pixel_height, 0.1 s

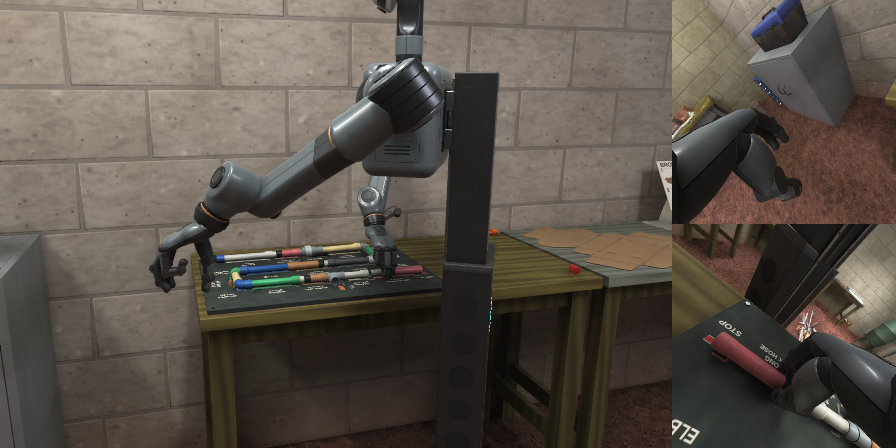R 148 515 1591, 0 100 0, 26 0 -96, 17, tips 17 29 123, 25 62 125, 6 63 124, -14 43 56. L -282 359 1029, 0 100 -1, 99 0 -15, 56, tips 16 -11 123, 27 -83 124, 6 -83 124, -13 -40 67. Base. Camera 543, 0 23 97, 100 0 0

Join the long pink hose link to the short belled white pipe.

R384270028499500503485t504531488i498481493m500487494r500500500 L186283185500500500501t500500500i500500500m500500500r500500500 B500500500
